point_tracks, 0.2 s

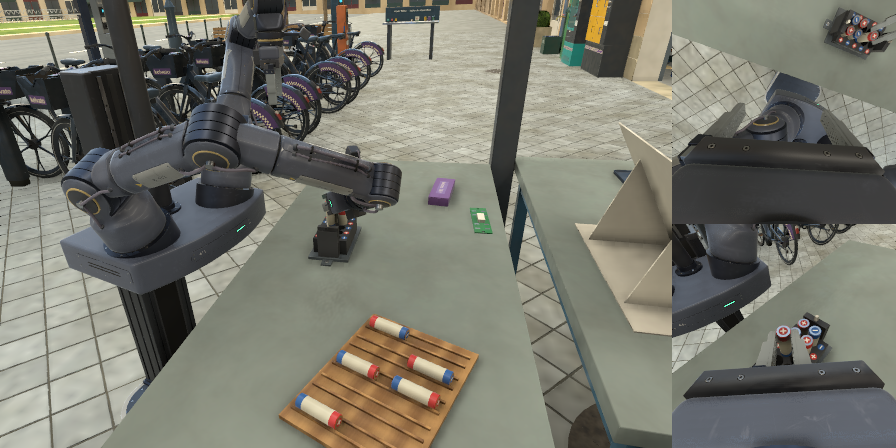R -9 -45 1019, -43 13 89, 85 -27 45, 20. L -157 -336 1128, 4 89 45, 0 45 -89, 110. Base. Camera 529, -4 -89 -45
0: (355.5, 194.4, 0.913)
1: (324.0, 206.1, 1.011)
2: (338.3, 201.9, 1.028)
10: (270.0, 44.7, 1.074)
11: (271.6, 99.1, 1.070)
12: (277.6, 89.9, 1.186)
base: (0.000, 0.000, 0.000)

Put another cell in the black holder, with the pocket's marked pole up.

0: (355.6, 197.0, 0.915)
1: (327.6, 207.4, 1.017)
2: (335.0, 205.2, 1.026)
